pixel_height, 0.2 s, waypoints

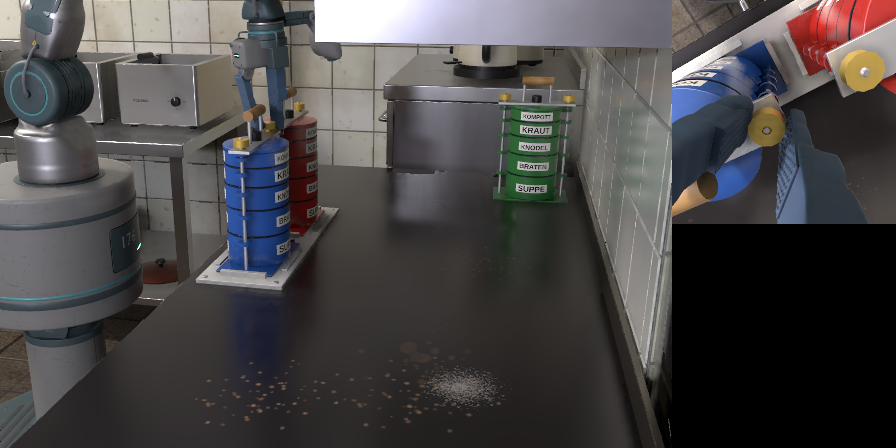R -111 266 1376, 6 100 3, 83 -7 55, 24. Base. Camera 505, 0 32 95, 100 0 0

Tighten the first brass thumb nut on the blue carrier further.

R273121239500524500493 B500501500
